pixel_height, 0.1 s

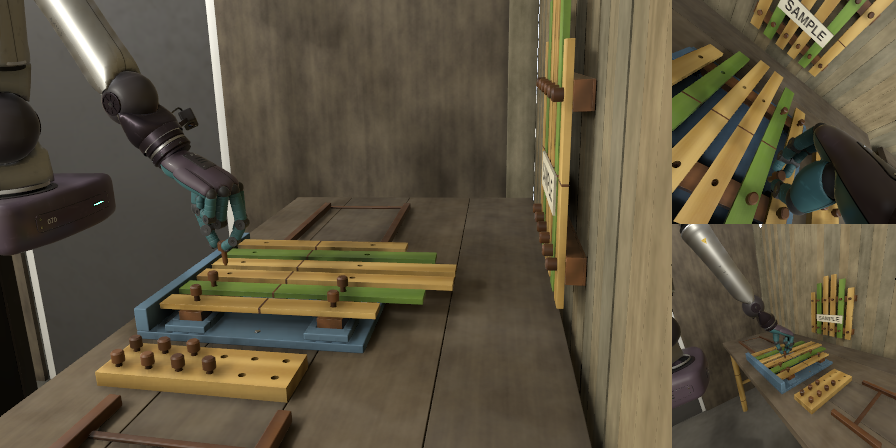R -180 246 866, 0 100 -1, 95 0 -32, 8, tips 15 35 124, 23 58 125, 6 59 125, -10 43 56, -22 42 51. Base. Camera 362, -1 26 97, 100 5 0

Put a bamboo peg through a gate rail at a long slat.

R222231116501489500492t501511497i500495498m500495498r500500500l500500500
